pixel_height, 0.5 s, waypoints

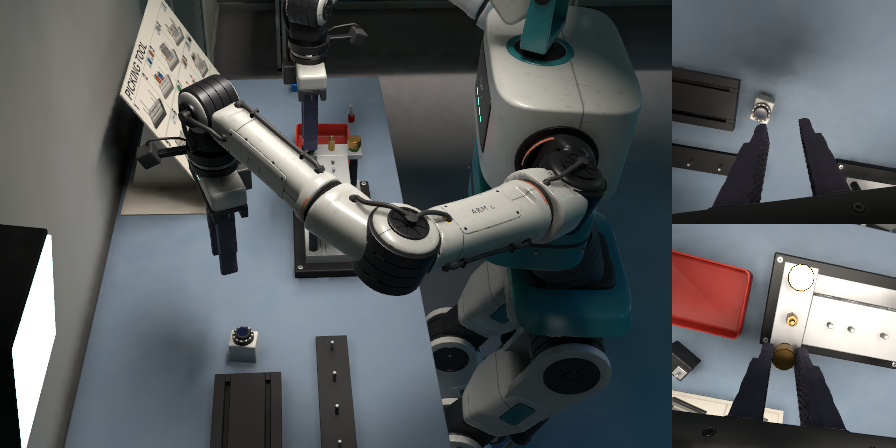R -35 834 1203, 0 100 0, 11 0 -99, 24. L -150 801 853, 0 100 0, -38 0 92, 34. Base. Camera 981, 1 65 76, 100 -2 0

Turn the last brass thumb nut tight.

R309137148500636500476 L223255180 B500500500
